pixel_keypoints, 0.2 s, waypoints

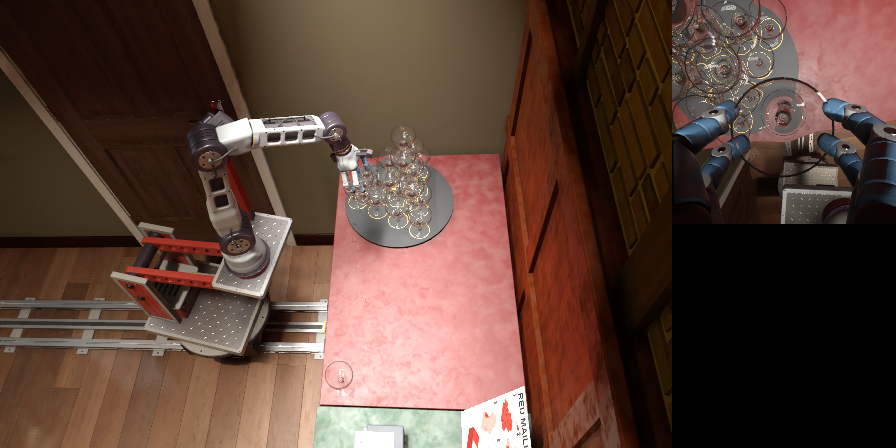R 80 -151 1920, 37 57 73, -20 82 -54, 75, tips 19 -48 147, 18 43 147, -18 41 147, -18 -43 147. Base. Camera 1852, -13 -55 -82

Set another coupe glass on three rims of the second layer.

R517374509530396507528423511t500509500i500483498m500485498r500518498
